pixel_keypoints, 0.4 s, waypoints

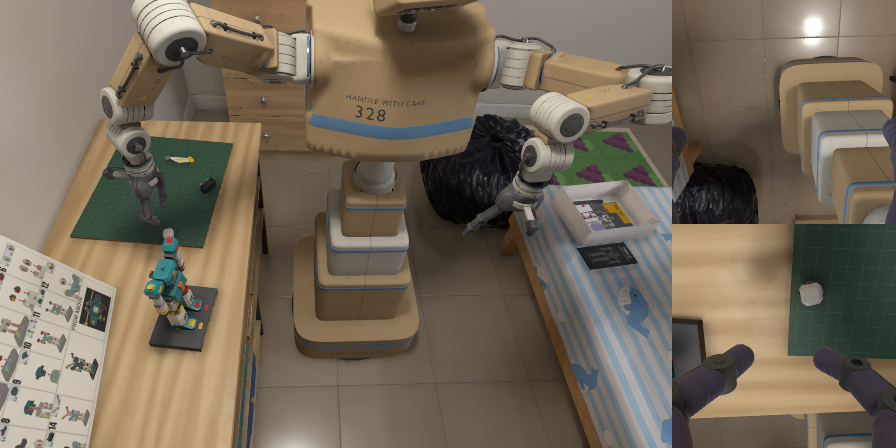R -431 -31 1055, -6 61 79, 6 -79 62, 39, tips 0 -28 146, 0 28 147. L 369 17 977, -7 61 79, -100 0 -9, 126, tips 0 75 146, 0 -74 147. Base. Camera 1784, 7 -61 -79

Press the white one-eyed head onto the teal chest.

R315446579319502577335483567t500500500i500500500 L683458500630510500692510500 B500500500
